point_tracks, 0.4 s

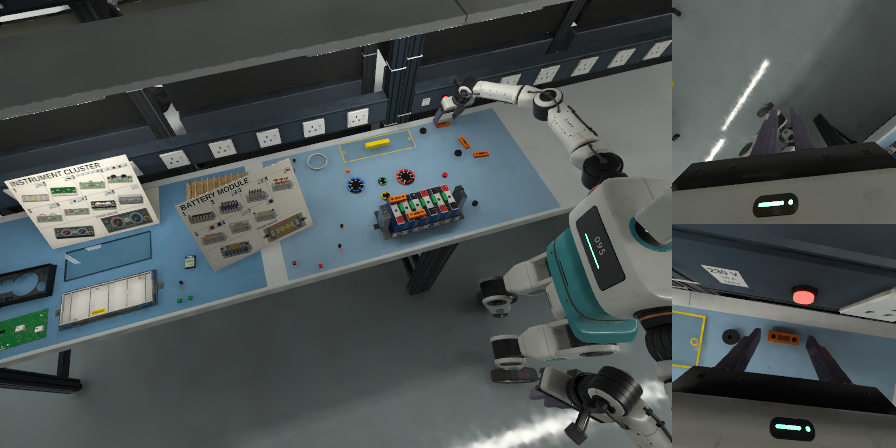R 503 -488 1632, -6 18 98, 96 -26 11, 85. L 485 410 832, 3 48 88, -88 -41 25, 22. Base. Camera 2004, -3 -48 -87
0: (454.0, 104.1, 1.514)
1: (433.3, 120.0, 1.626)
2: (454.4, 114.8, 1.638)
10: (568.6, 393.9, 0.727)
11: (531.4, 392.0, 0.837)
12: (549.9, 401.6, 0.826)
base: (0.000, 0.000, 0.000)

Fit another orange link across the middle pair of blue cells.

0: (452.3, 110.0, 1.541)
1: (431.8, 124.1, 1.654)
2: (452.7, 119.4, 1.665)
10: (568.6, 393.8, 0.727)
11: (531.4, 392.0, 0.837)
12: (549.9, 401.6, 0.826)
